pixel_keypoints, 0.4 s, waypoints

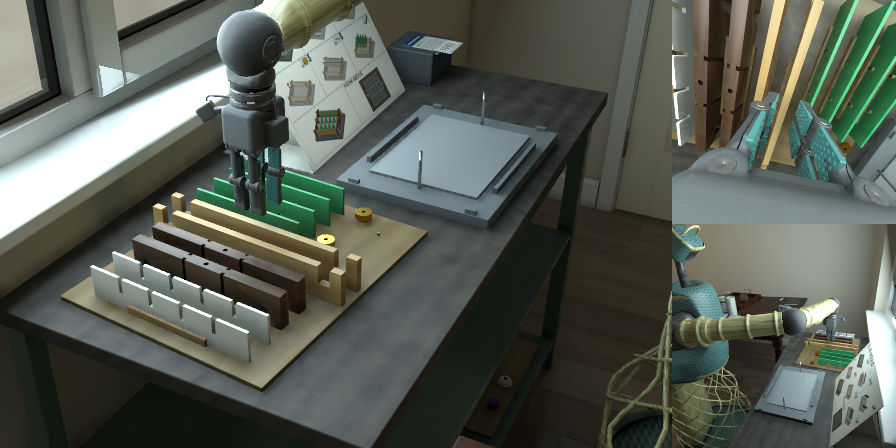R -114 -43 1302, 0 85 52, 54 -44 72, 26. Camera 754, 0 -85 -52

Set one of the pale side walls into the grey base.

R421400525415517524434497524
